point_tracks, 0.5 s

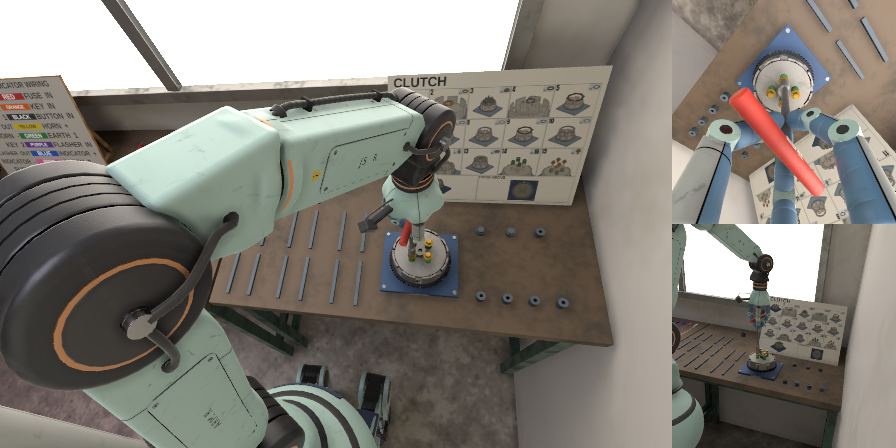R 135 2 649, 18 46 87, -13 -86 49, 5, tips 0 -9 146, 10 6 146, -9 6 146. Base. Camera 810, -18 -47 -87
0: (411.4, 187.3, 0.545)
1: (412.6, 230.2, 0.643)
2: (409.4, 218.3, 0.655)
3: (0.000, -0.009, 0.146)
4: (0.010, 0.006, 0.146)
5: (-0.009, 0.006, 0.146)
base: (0.000, 0.000, 0.000)

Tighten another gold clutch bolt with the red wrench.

0: (412.4, 186.1, 0.545)
1: (417.6, 224.4, 0.646)
2: (406.4, 222.2, 0.652)
3: (0.000, 0.000, 0.142)
4: (-0.005, 0.000, 0.138)
5: (0.005, -0.001, 0.138)
